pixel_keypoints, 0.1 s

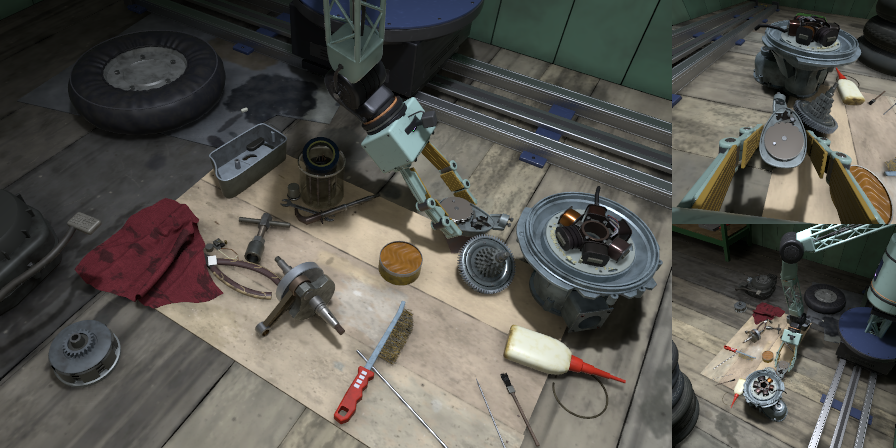R 245 -24 1113, 62 72 31, -47 66 -58, 81. Camera 880, 1 -67 -74

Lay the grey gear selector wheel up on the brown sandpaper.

R586419506625464504610508509
